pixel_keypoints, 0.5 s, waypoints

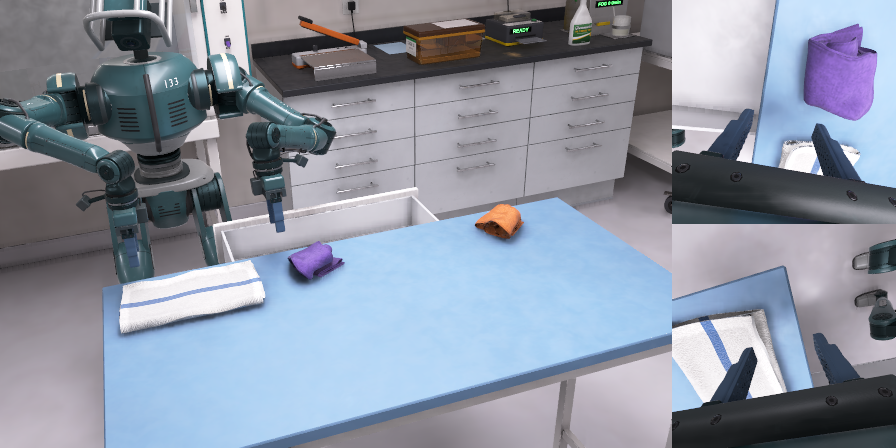R -454 68 1532, 6 91 42, -27 -39 88, 67. L -139 -4 1607, 12 94 31, 27 27 -92, 69. Base. Camera 1648, -5 -89 -45

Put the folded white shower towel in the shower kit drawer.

R289484479300572473301546480 L393458454403543461398521461 B500500500
